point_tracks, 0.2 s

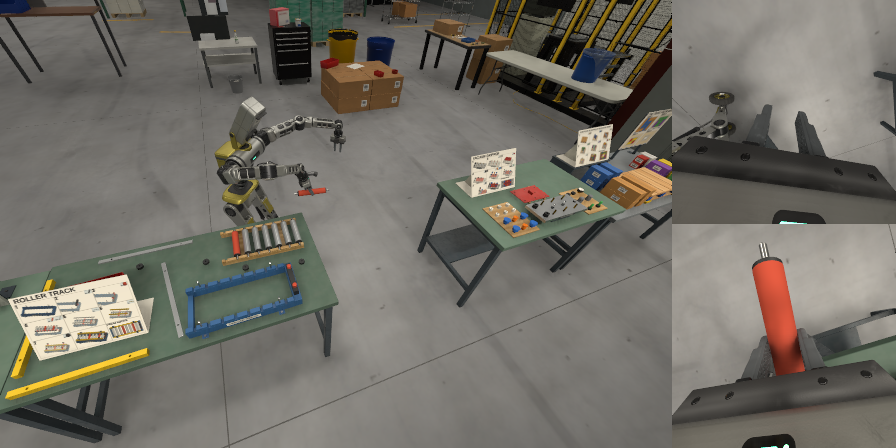R -162 -217 1888, 34 60 73, 23 70 -68, 37. L 13 -586 2217, -3 71 71, 94 26 -23, 34. Base. Camera 1314, 3 -70 -71
0: (303.4, 178.0, 1.800)
1: (310.2, 188.2, 1.907)
2: (311.6, 193.4, 1.868)
10: (337.2, 135.0, 2.132)
11: (339.9, 149.7, 2.211)
12: (333.5, 148.4, 2.223)
base: (0.000, 0.000, 0.000)

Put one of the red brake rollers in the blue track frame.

0: (300.6, 179.9, 1.755)
1: (308.2, 191.2, 1.855)
2: (308.7, 195.6, 1.822)
10: (337.2, 134.9, 2.132)
11: (339.9, 149.7, 2.211)
12: (333.5, 148.3, 2.223)
